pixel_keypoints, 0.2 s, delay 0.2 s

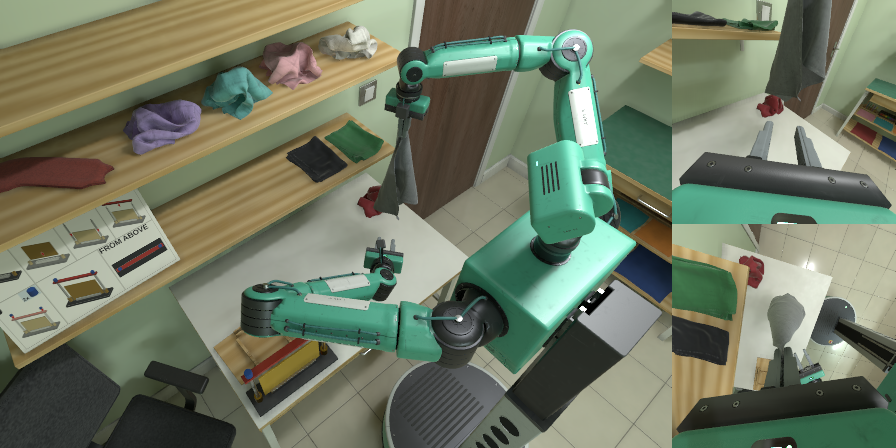R 193 -264 1250, 1 64 77, 89 34 -29, 2. L 157 58 1369, 17 -52 84, 98 16 -10, 32. Base. Camera 1405, -1 -63 -77

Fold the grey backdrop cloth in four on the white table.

R571308501563361501567364501 L546560501 B500500500
